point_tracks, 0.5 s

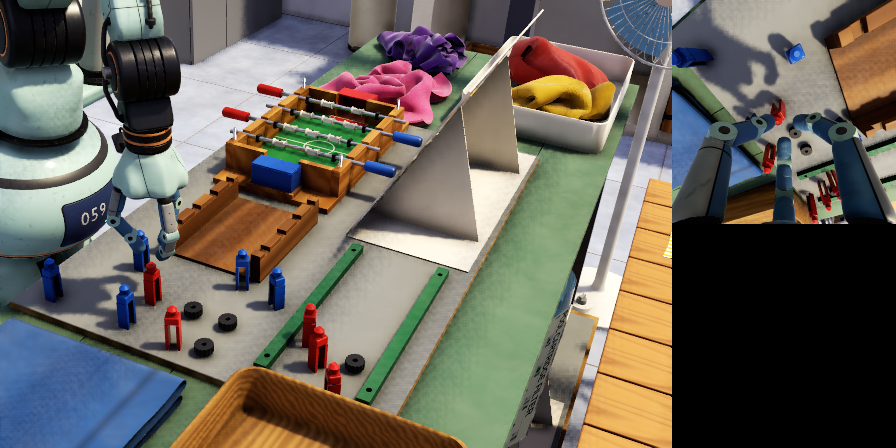R -247 26 1125, -6 85 52, 99 -1 13, 24, tips 0 -20 147, 17 10 146, -17 10 147. Base. Camera 726, 6 -85 -52
0: (148.7, 164.3, 1.062)
1: (137.2, 242.6, 1.122)
2: (170.4, 242.2, 1.128)
3: (0.000, -0.020, 0.147)
4: (0.017, 0.010, 0.146)
5: (-0.017, 0.010, 0.147)
base: (0.000, 0.000, 0.000)

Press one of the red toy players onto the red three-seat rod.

0: (144.6, 170.2, 1.058)
1: (132.6, 248.7, 1.117)
2: (166.4, 248.6, 1.122)
3: (0.000, -0.021, 0.147)
4: (0.018, 0.011, 0.147)
5: (-0.017, 0.011, 0.147)
